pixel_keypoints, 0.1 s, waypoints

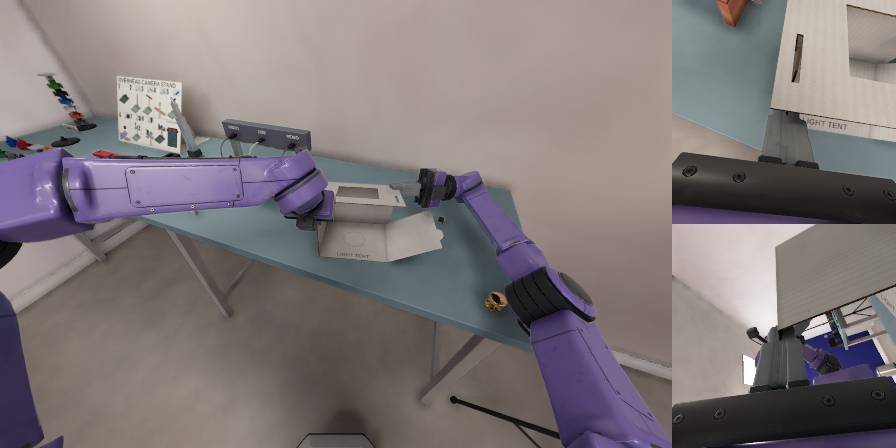R 153 -91 598, -98 5 -17, -3 89 45, 1. L -45 -14 531, 7 22 97, 99 8 -8, 1. Base. Head 0 42. Camera 480, 0 -74 -67

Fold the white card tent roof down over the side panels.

R600444502557444508557451504 L470467502483490503477489502 B500500499 E501495
